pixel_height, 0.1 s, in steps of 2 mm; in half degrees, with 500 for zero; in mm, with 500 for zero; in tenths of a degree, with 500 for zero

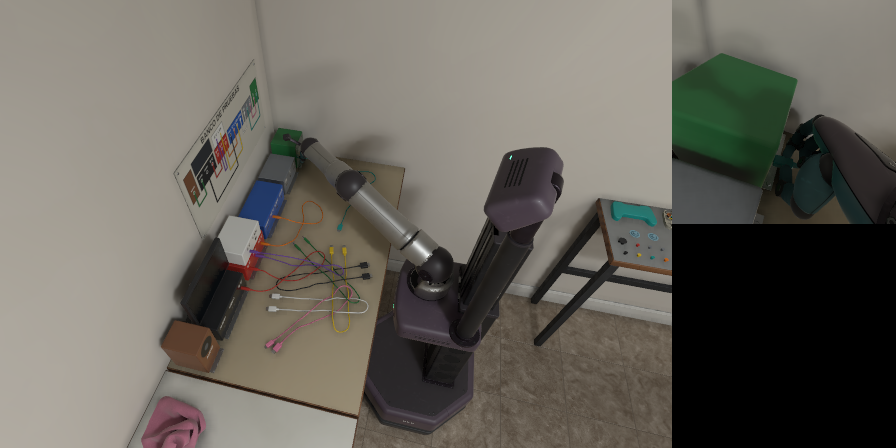R -149 1188 1325, -34 93 14, 30 -3 95, 1, tips 14 37 105, 18 60 109, 6 45 63, -10 43 56, -22 41 51. Base. Camera 1220, 0 78 63, 100 0 0

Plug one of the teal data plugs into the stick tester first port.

R299158016500499500499t508526480i508469474m500500500r500500500l500500500 B500500500
